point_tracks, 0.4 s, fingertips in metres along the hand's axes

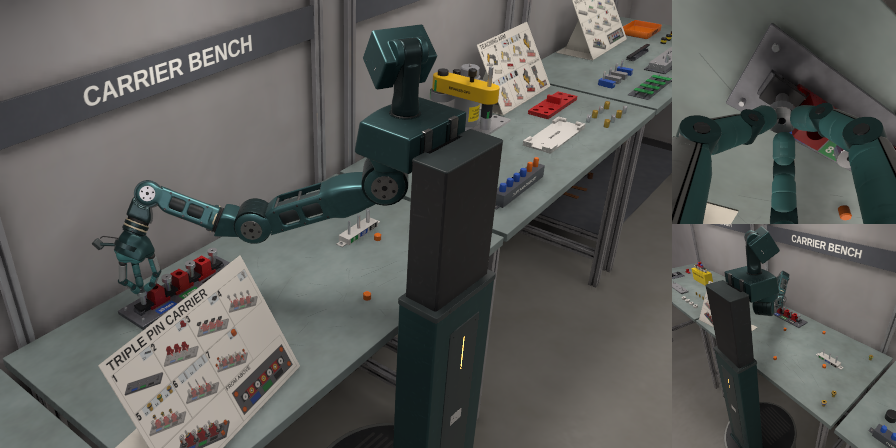R -493 155 1848, 1 86 51, 58 -42 69, 14, tips 0 -16 153, 13 7 153, -13 7 152. Base. Camera 1174, -1 -85 -52
0: (132.7, 244.5, 1.787)
1: (134.9, 287.6, 1.837)
2: (145.0, 281.2, 1.860)
3 thumb: (0.000, -0.016, 0.153)
4 index: (0.013, 0.007, 0.153)
5 middle: (-0.013, 0.007, 0.152)
base: (0.000, 0.000, 0.000)

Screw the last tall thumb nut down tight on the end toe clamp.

0: (132.2, 245.6, 1.786)
1: (132.6, 286.6, 1.844)
2: (146.2, 284.1, 1.853)
4 index: (0.014, 0.007, 0.153)
5 middle: (-0.013, 0.008, 0.153)
